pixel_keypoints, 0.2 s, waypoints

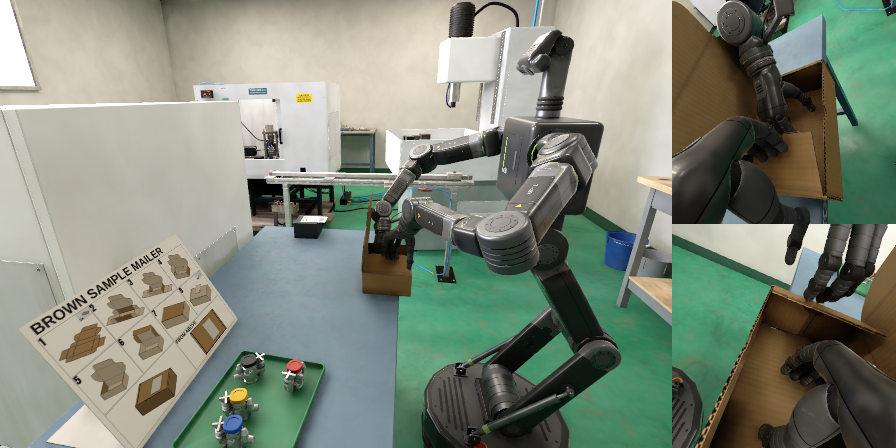R 203 166 1249, 26 94 22, -31 29 -90, 64, tips 17 11 125, 21 90 126, 4 90 125, -11 89 121, -27 93 108. L 208 115 1097, 4 95 32, 34 29 -90, 67, tips 15 -5 124, 21 -86 125, 4 -89 125, -13 -89 122, -27 -91 109. Base. Camera 1409, -2 -94 -34

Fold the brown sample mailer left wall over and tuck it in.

R548525505558562509554580502t497493500i500499500m499500500r499503500l500500501 L562504513568567508556548517t500501500i500497500m500501500r500500500l500499500 B500500500
